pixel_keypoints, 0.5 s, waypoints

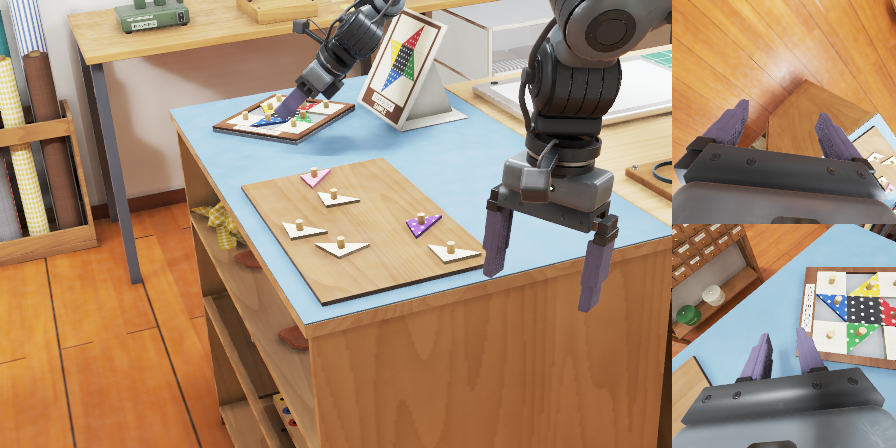R -93 -222 1800, -65 57 50, 28 -44 85, 36. L 205 55 948, -6 91 42, -79 -29 53, 94. Base. Camera 653, -7 -90 -43

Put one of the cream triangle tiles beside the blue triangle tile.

R521306403471384400477366403 L720414500 B500500500
